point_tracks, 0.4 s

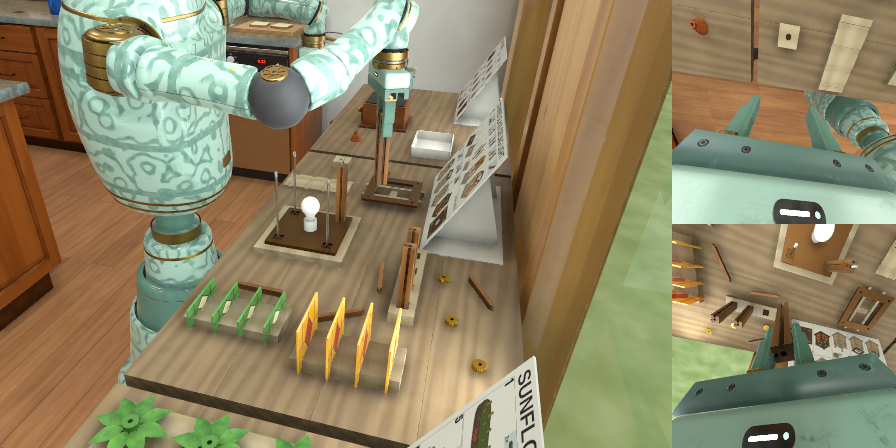R 96 -190 1007, -2 86 52, -23 -51 83, 22. L -64 -402 1507, -1 85 52, -34 49 -81, 64. Base. Camera 1468, 3 -86 -51
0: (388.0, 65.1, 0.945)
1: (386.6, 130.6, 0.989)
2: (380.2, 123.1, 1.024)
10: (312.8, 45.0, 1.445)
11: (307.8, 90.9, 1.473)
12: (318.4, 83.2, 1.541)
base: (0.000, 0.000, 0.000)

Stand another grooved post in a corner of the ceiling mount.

0: (342.8, 38.3, 0.994)
1: (342.9, 100.0, 1.050)
2: (337.0, 97.4, 1.063)
10: (312.8, 44.9, 1.445)
11: (307.8, 90.9, 1.473)
12: (318.4, 83.1, 1.541)
